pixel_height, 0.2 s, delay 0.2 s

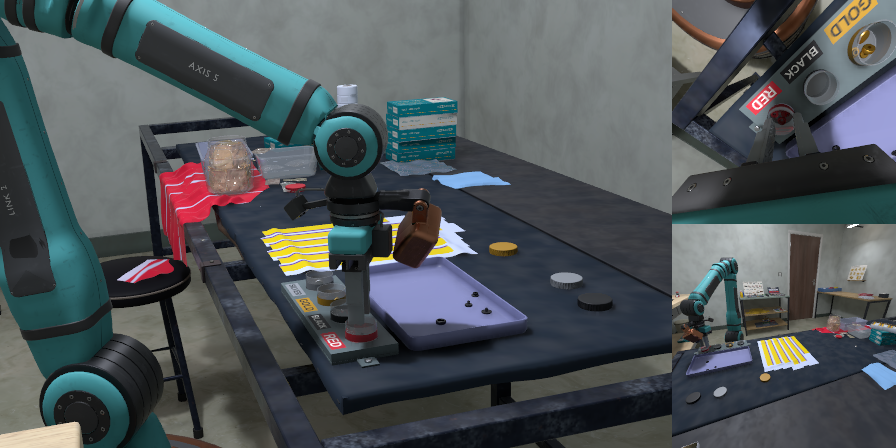R 10 413 1057, 0 100 0, 23 0 97, 26. Camera 464, -1 27 96, 100 5 0

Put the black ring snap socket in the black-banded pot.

R389278084500479500500
